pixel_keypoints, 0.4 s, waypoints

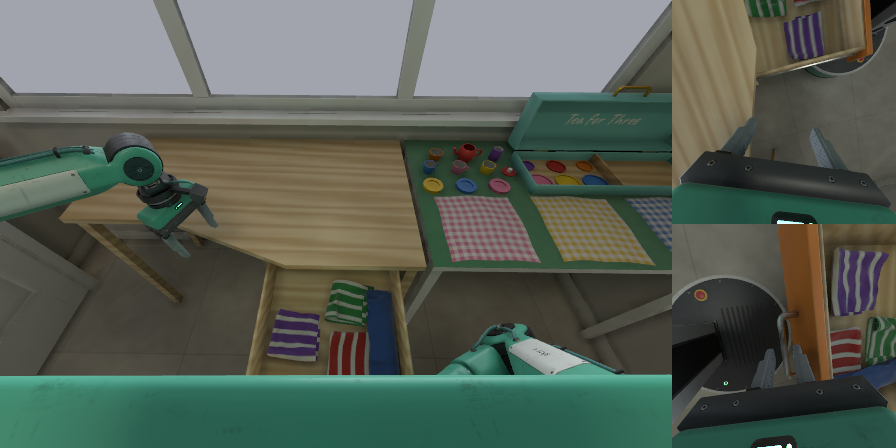R -16 424 563, -18 36 91, -2 -93 37, 26. L -308 29 601, 13 66 74, -42 72 -56, 79. Base. Head 0 52. Camera 1402, 0 -61 -79

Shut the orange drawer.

R484820574488807565488775560 L331460500
